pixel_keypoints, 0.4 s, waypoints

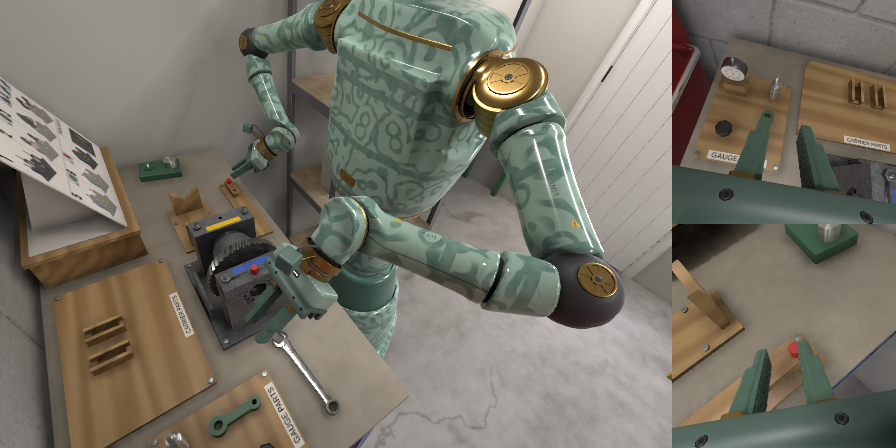R -332 -174 1043, -83 47 31, -12 -69 72, 27. L -116 154 478, -66 74 13, -58 -61 55, 27. Base. Camera 1501, 11 -72 -68

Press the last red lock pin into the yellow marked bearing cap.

R427392510399426511401415511 L474564500 B500500500
